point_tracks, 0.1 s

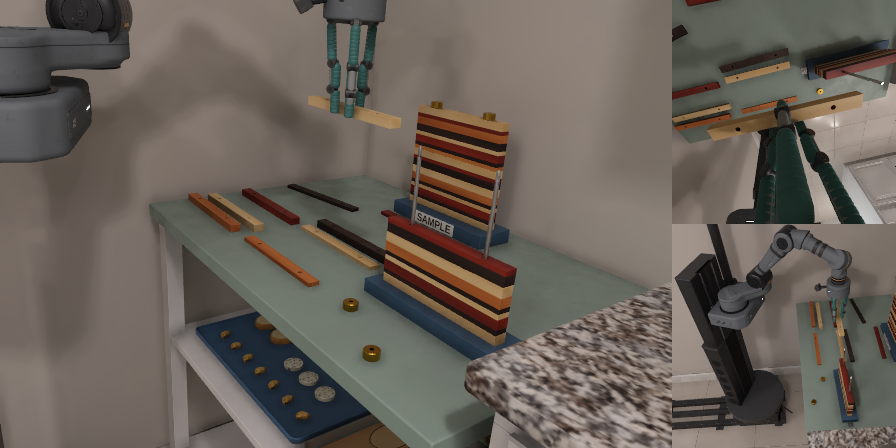R 20 -198 1007, -6 94 33, 90 20 -39, 32. Base. Camera 442, 5 -94 -34
0: (351.9, 31.2, 0.967)
1: (332.9, 103.9, 1.017)
2: (361.1, 107.6, 0.997)
base: (0.000, 0.000, 0.000)

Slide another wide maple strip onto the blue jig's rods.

0: (373.1, 27.9, 0.926)
1: (354.4, 104.1, 0.974)
2: (379.8, 107.4, 0.957)
